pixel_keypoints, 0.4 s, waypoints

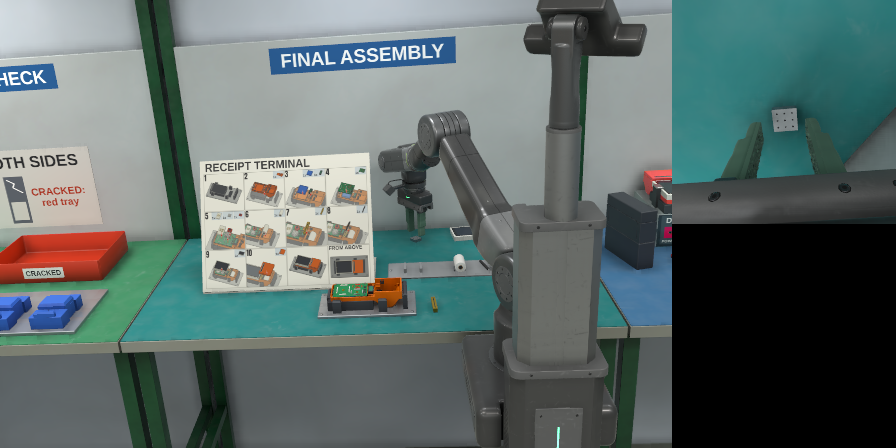R 238 16 2161, 8 93 36, -53 -26 81, 39. Base. Camera 840, -7 -93 -36

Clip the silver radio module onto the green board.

R577458504585520504573512503
